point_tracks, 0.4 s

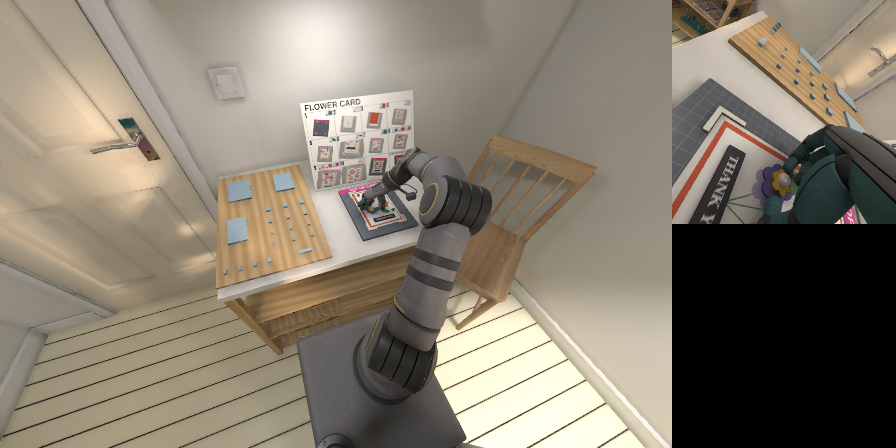R 120 -48 777, 0 64 77, -100 0 0, 17, tips 14 17 90, 14 57 92, 5 37 62. Base. Head -18 50. Camera 578, 0 -64 -77
0: (374.1, 182.3, 0.685)
1: (374.8, 209.2, 0.777)
2: (364.1, 209.2, 0.777)
3: (0.014, 0.017, 0.090)
4: (0.014, 0.057, 0.092)
5: (0.005, 0.037, 0.062)
base: (0.000, 0.000, 0.000)
head: (-0.313, 0.873)

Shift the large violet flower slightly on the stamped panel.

0: (374.7, 180.2, 0.679)
1: (373.0, 207.7, 0.771)
2: (366.8, 207.6, 0.771)
3: (0.014, 0.022, 0.089)
4: (0.014, 0.053, 0.090)
5: (0.005, 0.037, 0.057)
head: (-0.311, 0.873)
